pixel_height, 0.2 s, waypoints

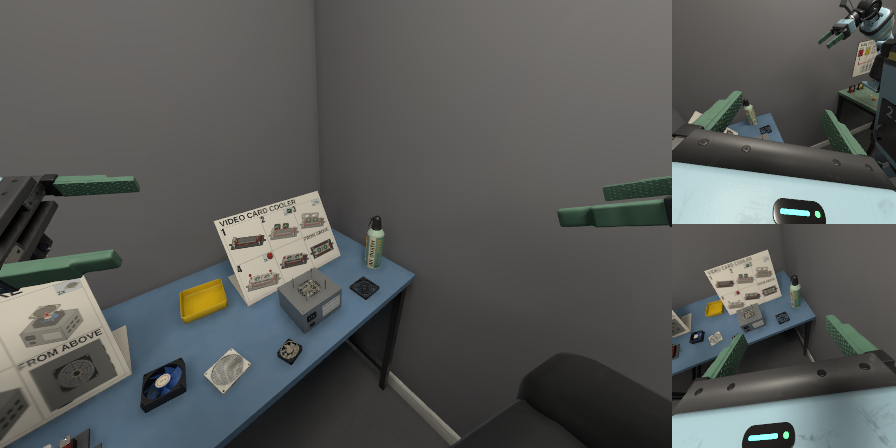R 320 109 252, -37 50 79, 88 -7 46, 110. L -256 118 232, 91 7 40, 35 36 -86, 110. Base. Camera 603, 0 48 88, 100 0 0

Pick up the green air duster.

R598203494 L114216485500500500500 B554479462
